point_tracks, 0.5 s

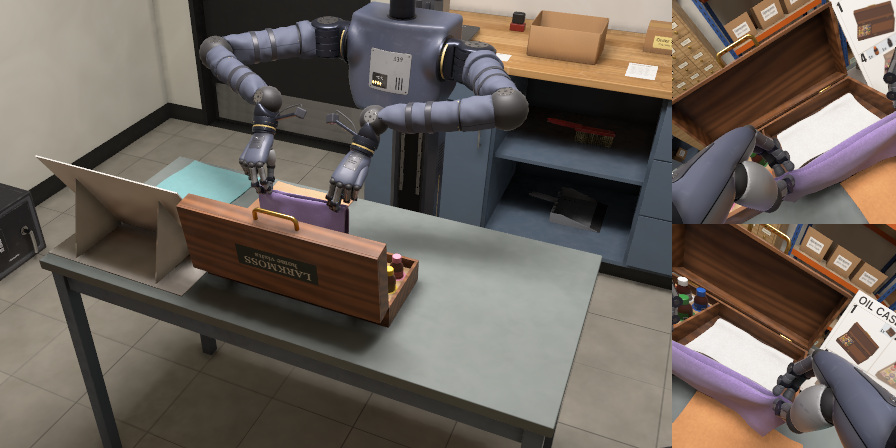R -172 -93 1832, 16 87 46, -43 49 -76, 2, tips 16 42 123, 24 58 125, 6 59 125, -10 43 56, -22 41 51. L 3 -50 1761, -16 79 59, 44 -48 76, 3, tips 16 -41 122, 23 -59 125, 6 -59 124, -10 -43 56, -22 -42 51. Base. Camera 1885, -1 -83 -56
0: (257.4, 143.0, 1.776)
1: (269.6, 184.5, 1.840)
2: (265.3, 188.3, 1.823)
3: (0.016, 0.042, 0.123)
4: (0.024, 0.058, 0.125)
5: (0.006, 0.059, 0.125)
6: (-0.010, 0.043, 0.056)
7: (-0.022, 0.041, 0.051)
10: (344.2, 161.5, 1.691)
11: (338.1, 200.6, 1.770)
12: (334.1, 204.9, 1.753)
13: (0.016, -0.041, 0.122)
14: (0.023, -0.059, 0.125)
15: (0.006, -0.059, 0.124)
16: (-0.010, -0.043, 0.056)
17: (-0.022, -0.042, 0.051)
base: (0.000, 0.000, 0.000)

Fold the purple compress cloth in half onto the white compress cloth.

0: (249.7, 154.6, 1.755)
1: (262.3, 196.0, 1.819)
2: (258.2, 199.8, 1.804)
3: (0.017, 0.057, 0.117)
4: (0.022, 0.050, 0.122)
5: (0.006, 0.050, 0.121)
6: (-0.010, 0.042, 0.056)
7: (-0.021, 0.041, 0.051)
10: (337.6, 174.0, 1.669)
11: (331.6, 212.9, 1.748)
12: (327.9, 216.9, 1.733)
13: (0.017, -0.053, 0.117)
14: (0.022, -0.052, 0.122)
15: (0.006, -0.053, 0.121)
17: (-0.021, -0.042, 0.051)
